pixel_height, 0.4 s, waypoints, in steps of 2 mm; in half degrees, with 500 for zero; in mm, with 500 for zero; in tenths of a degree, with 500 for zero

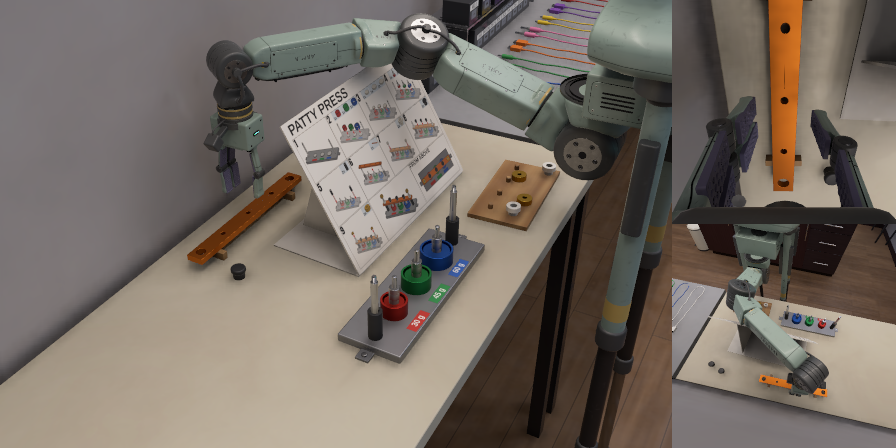R -209 803 1321, 0 100 0, 86 0 -51, 52. Base. Camera 1756, -2 56 83, 100 4 0

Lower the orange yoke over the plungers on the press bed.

R247208449500501500500 B500500500
